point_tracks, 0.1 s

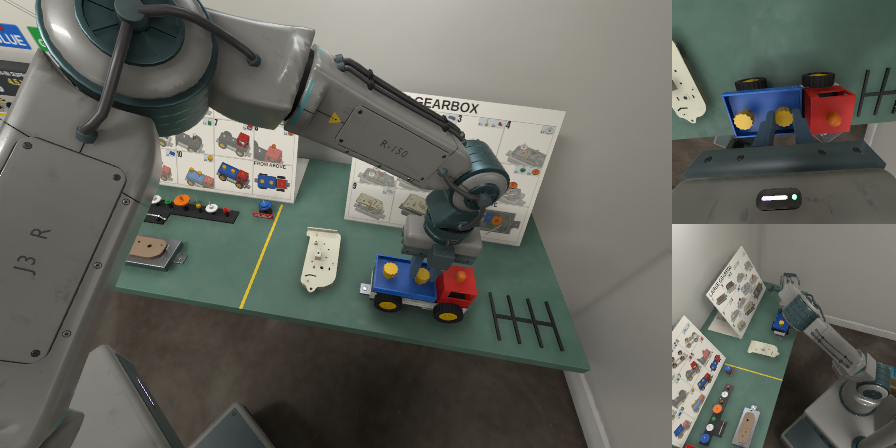R 158 88 542, -5 66 75, 98 16 -8, 24. Camera 550, 5 -66 -75
0: (443.3, 228.6, 0.452)
1: (410.1, 269.5, 0.544)
2: (434.6, 273.6, 0.540)

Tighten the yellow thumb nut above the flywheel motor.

0: (442.9, 229.0, 0.453)
1: (416.3, 270.6, 0.544)
2: (427.7, 273.0, 0.542)
